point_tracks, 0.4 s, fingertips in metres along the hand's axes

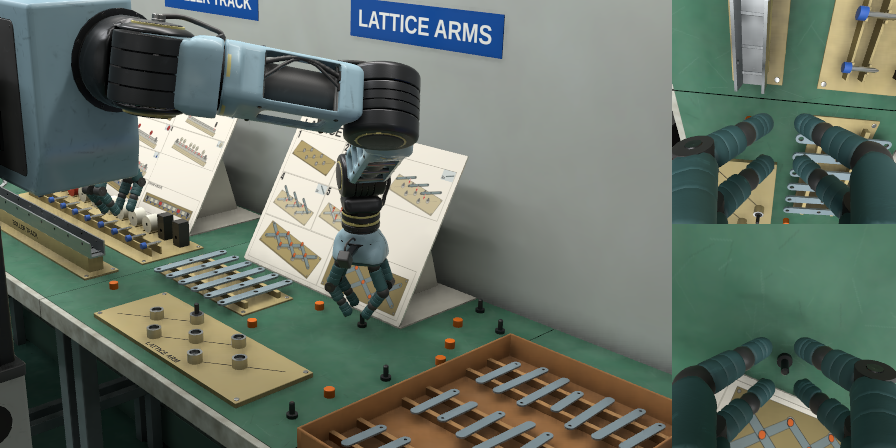R 39 129 1537, 0 93 37, -95 -12 29, 15, tips 19 -16 131, 19 15 131, -19 15 131, -19 -15 132. L -399 -34 1746, 9 97 23, 68 -23 69, 14, tips 19 15 131, 19 -15 131, -19 -15 131, -19 15 131. Base. Camera 662, 1 -95 -32
0: (359.7, 234.5, 1.492)
1: (369.7, 305.1, 1.532)
2: (348.7, 302.0, 1.542)
3 thumb: (0.019, -0.016, 0.131)
4 index: (0.019, 0.015, 0.131)
5 middle: (-0.019, 0.015, 0.131)
6 ring: (-0.019, -0.015, 0.132)
10: (106.5, 139.0, 1.718)
11: (124.0, 202.2, 1.758)
12: (108.1, 206.2, 1.734)
13 thumb: (0.019, 0.015, 0.131)
14 index: (0.019, -0.015, 0.131)
15 middle: (-0.019, -0.015, 0.131)
16 ring: (-0.019, 0.015, 0.131)
base: (0.000, 0.000, 0.000)

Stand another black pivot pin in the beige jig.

0: (358.9, 247.7, 1.498)
1: (368.9, 317.7, 1.538)
2: (348.1, 314.6, 1.548)
10: (106.5, 139.0, 1.719)
11: (124.2, 202.2, 1.758)
12: (108.0, 206.3, 1.734)
13 thumb: (0.019, 0.016, 0.131)
14 index: (0.019, -0.016, 0.131)
15 middle: (-0.019, -0.016, 0.131)
16 ring: (-0.019, 0.016, 0.131)
